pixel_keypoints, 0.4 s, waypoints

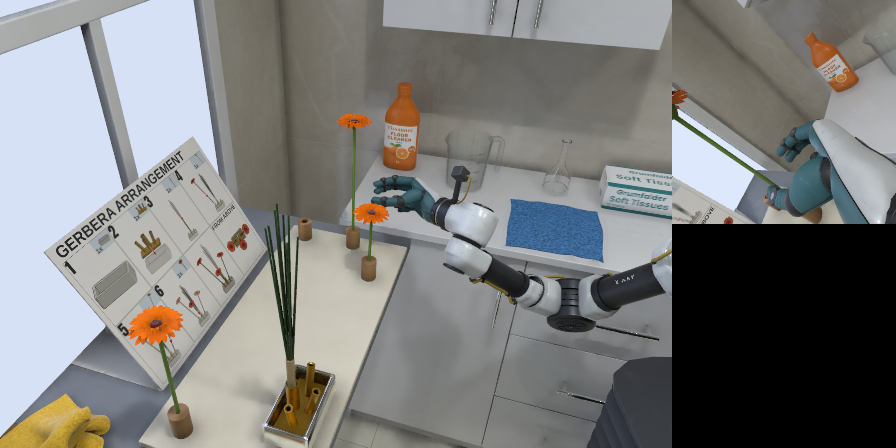R 92 -65 1161, -98 2 20, 16 -54 82, 38, tips 15 20 124, 24 73 126, 6 74 125, -10 41 66, -21 39 60. Base. Camera 759, 0 -82 -57

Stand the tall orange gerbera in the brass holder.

R585452503528463507531446498t500507500i500492500m500493500r500500499l500500500 B500500500
